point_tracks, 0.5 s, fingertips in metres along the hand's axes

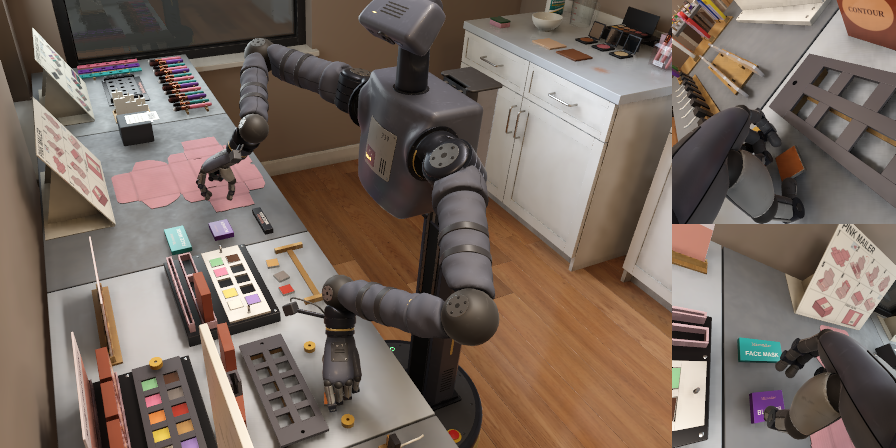R -311 -77 1617, -2 82 57, -99 -10 12, 42, tips 15 18 124, 23 75 126, 6 75 126, -10 40 66, -21 39 59. L -7 360 1265, -1 83 56, -2 -56 83, 25, tips 16 -19 106, 16 -74 108, 6 -44 74, -10 -40 66, -22 -39 59. Base. Camera 1019, 1 -83 -56
0: (213.1, 153.8, 1.549)
1: (228.8, 195.0, 1.614)
2: (206.2, 192.8, 1.621)
3 thumb: (0.015, 0.018, 0.124)
4 index: (0.023, 0.075, 0.126)
5 middle: (0.006, 0.075, 0.126)
6 ring: (-0.010, 0.040, 0.066)
7 little: (-0.021, 0.039, 0.059)
10: (332.1, 355.6, 1.198)
11: (331.3, 387.9, 1.284)
12: (331.7, 405.1, 1.247)
13 thumb: (0.016, -0.019, 0.106)
14 index: (0.016, -0.074, 0.108)
15 middle: (0.006, -0.044, 0.074)
16 ring: (-0.010, -0.040, 0.066)
17 little: (-0.022, -0.039, 0.059)
base: (0.000, 0.000, 0.000)

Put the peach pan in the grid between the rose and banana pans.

4 index: (0.023, 0.076, 0.126)
6 ring: (-0.010, 0.041, 0.066)
10: (332.0, 361.0, 1.206)
11: (331.2, 392.8, 1.292)
12: (331.6, 410.0, 1.255)
13 thumb: (0.016, -0.020, 0.107)
14 index: (0.016, -0.074, 0.107)
17 little: (-0.021, -0.039, 0.059)
